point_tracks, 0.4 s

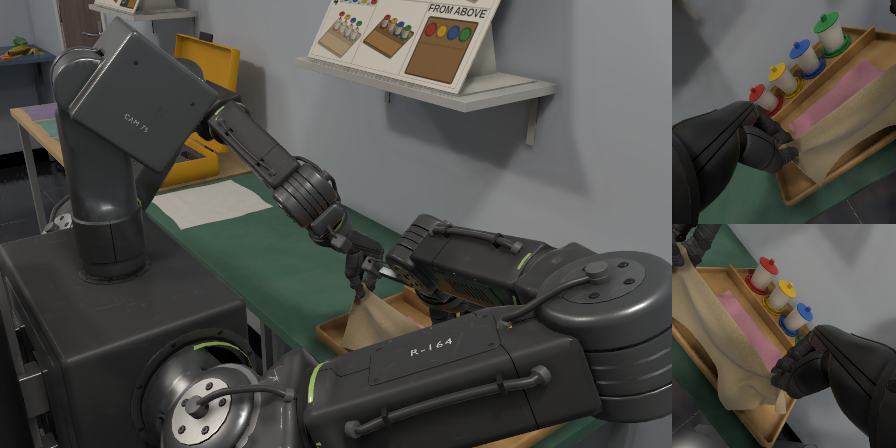R 153 160 872, 0 91 41, 63 -32 71, 0, tips 12 31 104, 18 40 105, 4 39 105, -11 38 102, -23 40 92. L 42 103 1005, 0 91 41, -81 24 -53, 0, tips 16 -34 103, 19 -45 106, 5 -39 104, -11 -38 102, -23 -40 92. Base. Camera 645, 0 -91 -41
0: (454.1, 262.4, 0.823)
1: (444.0, 344.4, 0.865)
2: (451.5, 337.8, 0.879)
3: (0.012, 0.031, 0.104)
4: (0.018, 0.040, 0.105)
5: (0.004, 0.039, 0.105)
6: (-0.011, 0.038, 0.102)
7: (-0.023, 0.040, 0.092)
10: (363.5, 218.3, 0.956)
11: (356.8, 290.6, 1.000)
12: (366.9, 286.8, 1.010)
13: (0.016, -0.034, 0.103)
14: (0.019, -0.045, 0.106)
15: (0.005, -0.039, 0.104)
16: (-0.011, -0.038, 0.102)
17: (-0.023, -0.040, 0.092)
base: (0.000, 0.000, 0.000)

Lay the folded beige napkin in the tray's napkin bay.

0: (458.8, 273.6, 0.836)
1: (448.6, 354.0, 0.877)
2: (455.9, 347.3, 0.892)
3: (0.016, 0.057, 0.090)
4: (0.016, 0.023, 0.096)
5: (0.004, 0.030, 0.100)
6: (-0.011, 0.039, 0.102)
10: (368.3, 228.1, 0.969)
11: (361.6, 298.9, 1.013)
12: (371.5, 295.2, 1.024)
13: (0.016, -0.058, 0.091)
14: (0.015, -0.024, 0.096)
15: (0.004, -0.034, 0.101)
16: (-0.011, -0.039, 0.102)
